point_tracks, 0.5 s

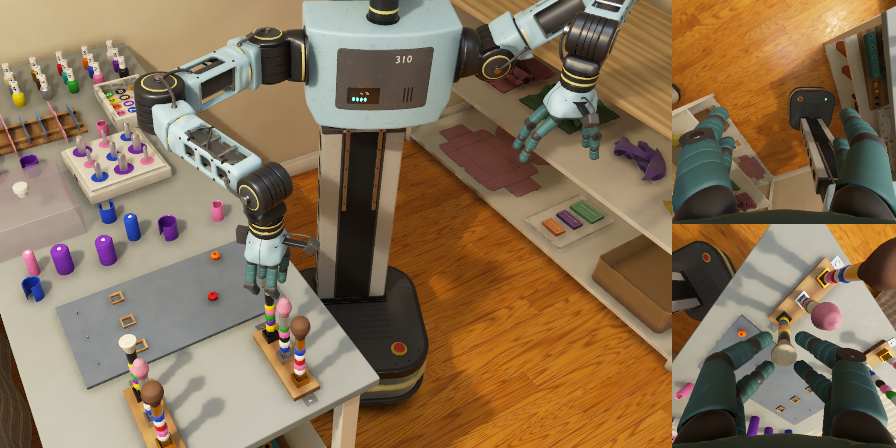R -121 105 1213, -4 73 68, -23 65 -72, 23, tips 19 -19 131, 19 19 131, -19 19 131, -19 -19 131. L 401 -138 1227, -4 73 68, -99 4 -10, 112, tips 19 66 131, 19 -66 131, -19 -66 131, -19 66 131. Base. Camera 1076, 4 -73 -68
0: (265.8, 233.2, 1.132)
1: (271.4, 273.1, 1.228)
2: (264.1, 290.0, 1.198)
3: (0.019, -0.019, 0.131)
4: (0.019, 0.019, 0.131)
5: (-0.019, 0.019, 0.131)
6: (-0.019, -0.019, 0.131)
10: (573.5, 90.1, 1.145)
11: (520.2, 148.4, 1.220)
12: (589.8, 146.2, 1.233)
13: (0.019, 0.066, 0.131)
14: (0.019, -0.066, 0.131)
15: (-0.019, -0.066, 0.131)
16: (-0.019, 0.066, 0.131)
base: (0.000, 0.000, 0.000)

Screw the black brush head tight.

0: (265.2, 233.1, 1.132)
1: (258.7, 275.8, 1.222)
2: (276.1, 287.2, 1.204)
10: (573.5, 89.7, 1.145)
11: (520.2, 148.0, 1.220)
12: (589.9, 145.9, 1.233)
